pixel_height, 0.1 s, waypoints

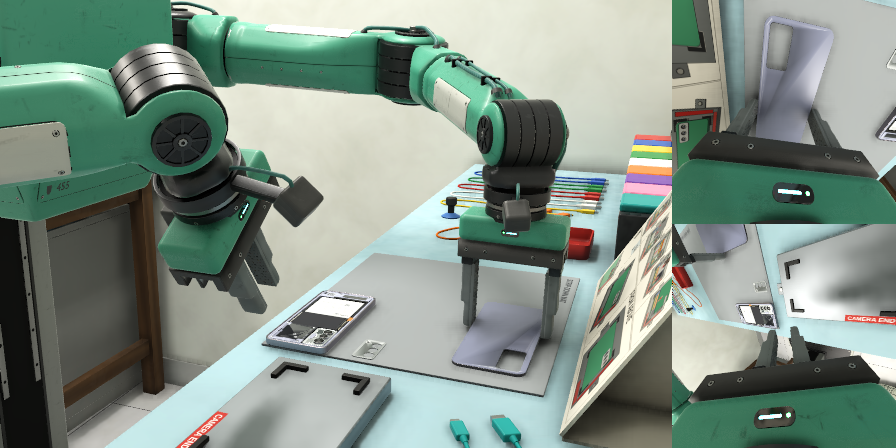R -69 228 626, 23 82 53, -32 58 -75, 20. L 192 320 774, -1 100 0, -92 -1 40, 75. Base. Camera 337, 0 26 97, 100 0 0

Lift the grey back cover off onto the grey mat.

R259286109499501500500 L507323011499499500494 B500500500
